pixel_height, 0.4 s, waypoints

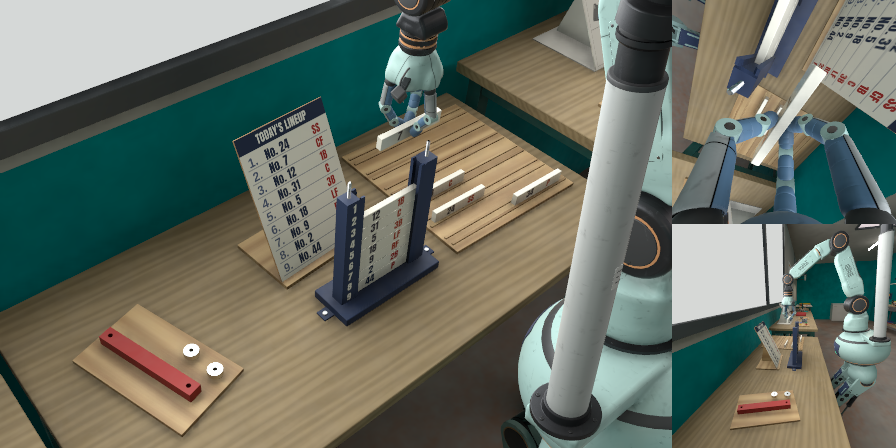R 149 759 1051, 0 100 0, -64 0 77, 7, tips 0 -16 147, 6 7 144, -7 7 143. Base. Camera 1036, 2 69 72, 100 -3 0

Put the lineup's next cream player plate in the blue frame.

R391139313499499500493t500513494i493491494m506492495
